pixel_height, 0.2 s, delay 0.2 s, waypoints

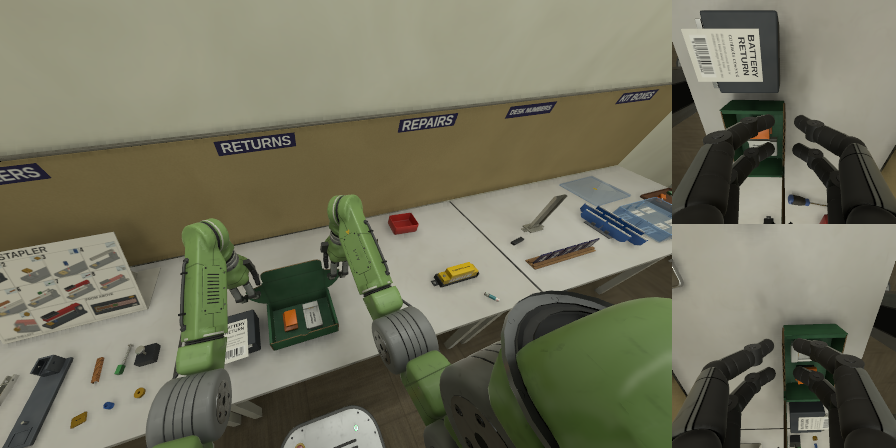R -8 630 416, -13 99 -4, 28 0 -96, 20, tips 19 -18 147, 18 18 147, -18 18 147, -18 -18 147. L -258 629 343, 13 99 4, -28 0 96, 21, tips 18 19 147, 18 -18 146, -18 -18 147, -18 18 147. Base. Camera 806, 0 71 71, 100 0 0

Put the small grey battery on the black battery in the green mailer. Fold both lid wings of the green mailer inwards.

R332270168500501500494t500504500i500496500m500496500r500504500 L252290169500500500494t500496500i500504500m500504500r500496500 B500500500
